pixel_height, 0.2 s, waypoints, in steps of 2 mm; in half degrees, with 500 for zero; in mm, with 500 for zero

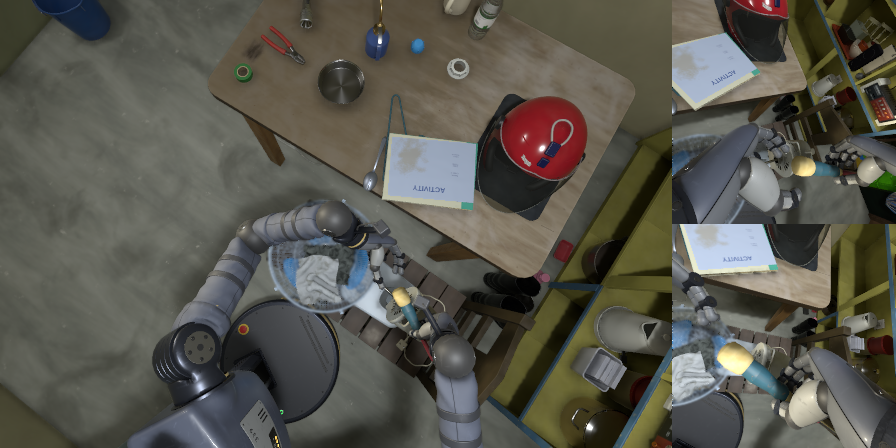R 191 883 -141, -44 87 -24, 76 50 42, 17, tips 15 31 124, 22 65 126, 4 61 125, -12 57 122, -27 60 109. L 121 851 -14, 26 44 -86, -65 -58 -50, 51, tips 15 -14 124, 24 -80 125, 6 -80 125, -10 -40 66, -21 -39 59. Camera 1897, -1 99 13, 100 1 0

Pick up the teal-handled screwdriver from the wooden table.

R418329507500500500485t500531487i499479492m500492497r501494498l500501500 L389273520484495508501t500500500i500500500m500501500r500500499l500500500
